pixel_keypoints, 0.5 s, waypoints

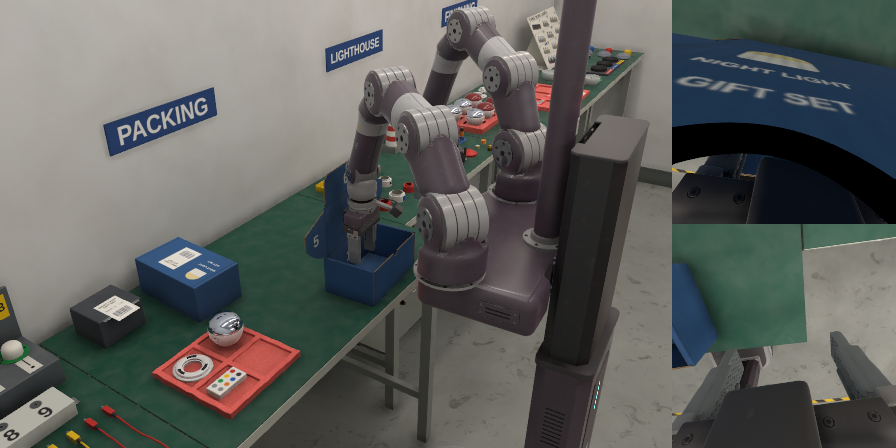R 255 -101 1763, 3 88 48, 52 -42 74, 94. L 66 70 1583, 3 88 48, 53 -42 74, 64. Base. Camera 911, -3 -88 -47

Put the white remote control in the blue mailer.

R591385500581456500598433500 L507473440511528443504552439 B500500500
